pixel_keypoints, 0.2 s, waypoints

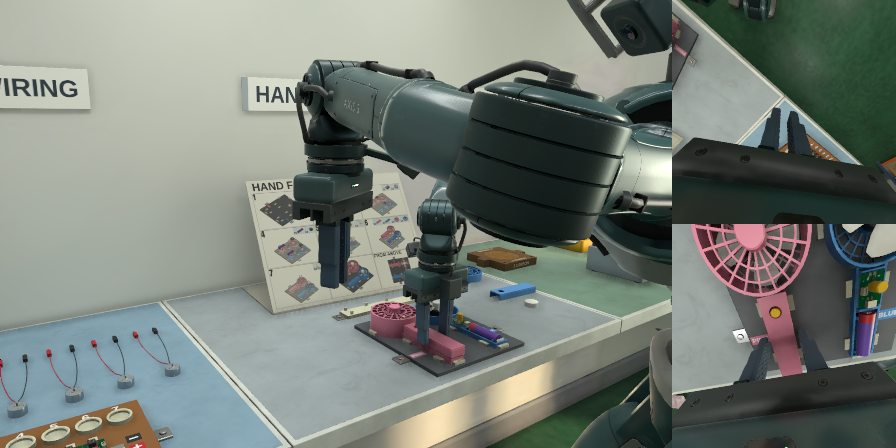R 172 193 917, -1 98 20, 83 -11 54, 40. L -2 59 606, -1 98 21, -45 18 -87, 12. Base. Camera 417, 1 -98 -21

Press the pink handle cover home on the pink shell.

R600552497584656497610645497 L499421501 B501500500
